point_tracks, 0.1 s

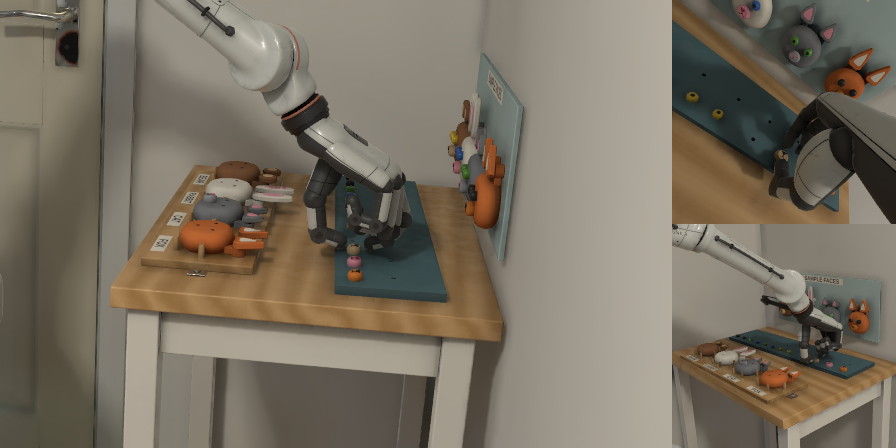R 25 37 1525, -8 96 28, 100 7 5, 9, tips 24 45 155, 25 89 157, 8 62 105, -14 57 94, -30 55 85. Base. Camera 460, 8 -96 -28
0: (361.3, 164.9, 1.492)
1: (342.8, 249.7, 1.524)
2: (364.1, 251.2, 1.526)
3: (0.024, 0.045, 0.155)
4: (0.025, 0.089, 0.157)
5: (0.008, 0.062, 0.105)
6: (-0.014, 0.057, 0.094)
7: (-0.030, 0.055, 0.085)
base: (0.000, 0.000, 0.000)

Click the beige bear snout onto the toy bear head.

0: (360.9, 166.2, 1.492)
1: (342.5, 251.0, 1.525)
2: (364.0, 252.5, 1.527)
4: (0.025, 0.088, 0.156)
5: (0.008, 0.062, 0.106)
6: (-0.014, 0.057, 0.093)
7: (-0.030, 0.056, 0.085)
